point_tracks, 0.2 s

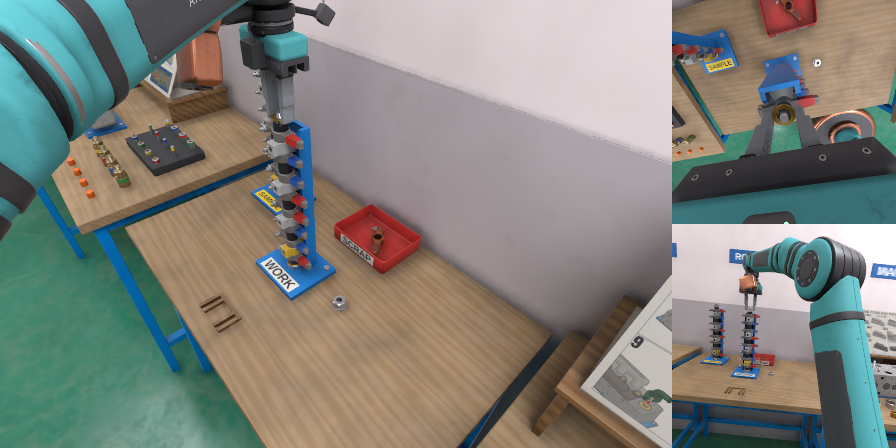R -91 -183 611, 0 76 65, 65 49 -58, 31. Base. Camera 633, 0 -76 -65
0: (270.6, 29.2, 0.533)
1: (270.1, 105.4, 0.626)
2: (287.8, 115.3, 0.596)
base: (0.000, 0.000, 0.000)

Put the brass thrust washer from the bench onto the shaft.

0: (271.3, 34.1, 0.538)
1: (272.3, 109.9, 0.627)
2: (286.6, 118.0, 0.603)
